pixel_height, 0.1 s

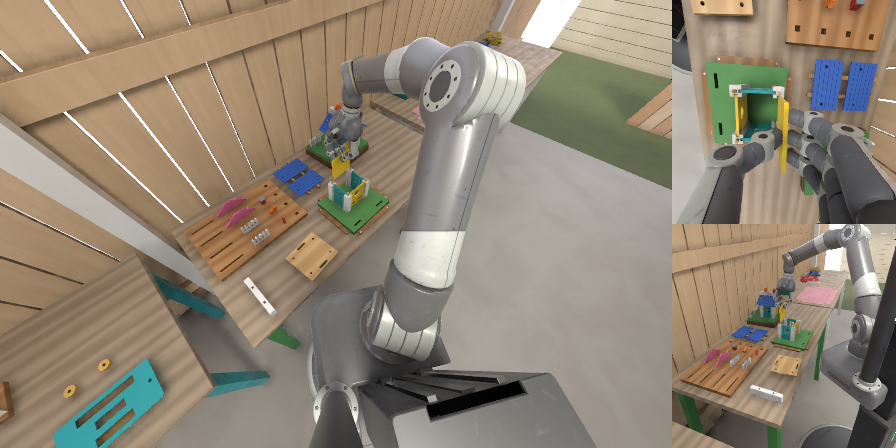R 21 576 677, -13 99 3, -71 -12 70, 0, tips 0 -12 175, 30 11 178, 0 11 177, -30 11 177. Base. Camera 813, 0 84 54, 100 0 0

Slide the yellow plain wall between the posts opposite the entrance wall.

R340155231500500500500t500527485i500486494m500486494r500486494
